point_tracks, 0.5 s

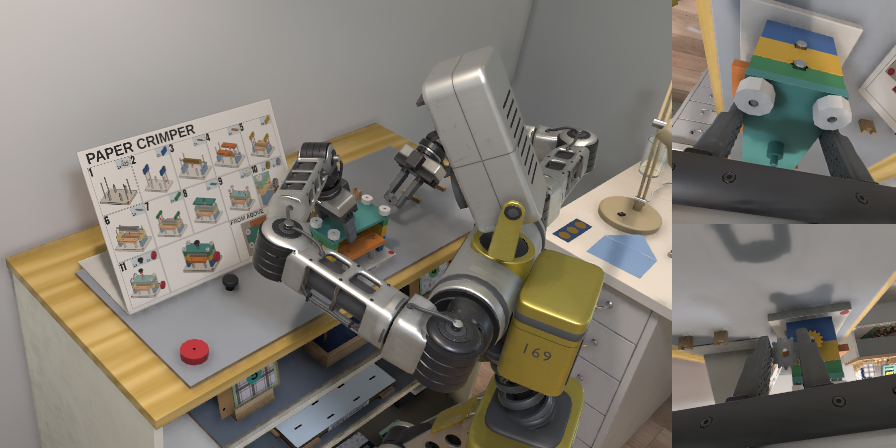R 135 -58 1767, -61 79 -3, 69 52 -50, 25. L 4 6 1599, 19 62 76, -69 -47 55, 71. Base. Camera 1016, 10 -82 -56
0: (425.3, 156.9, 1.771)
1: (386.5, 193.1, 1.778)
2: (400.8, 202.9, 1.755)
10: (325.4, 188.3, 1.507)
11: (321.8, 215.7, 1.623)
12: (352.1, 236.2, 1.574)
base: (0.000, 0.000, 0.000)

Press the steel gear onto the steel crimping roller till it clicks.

0: (424.2, 172.9, 1.749)
1: (384.1, 205.9, 1.729)
2: (395.5, 213.1, 1.710)
10: (324.8, 188.2, 1.507)
11: (323.4, 216.8, 1.621)
12: (350.3, 235.0, 1.576)
